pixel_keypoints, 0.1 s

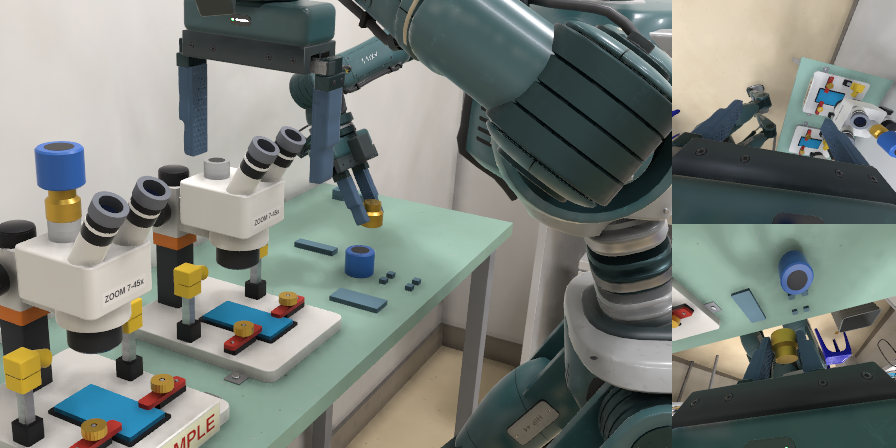R 49 -18 1313, 39 92 7, 52 -28 80, 34. L -64 -58 691, -5 93 35, -87 -21 44, 110. Base. Camera 541, 4 -94 -35

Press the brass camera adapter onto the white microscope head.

R478343473506457484512452464 L423164500 B500500500
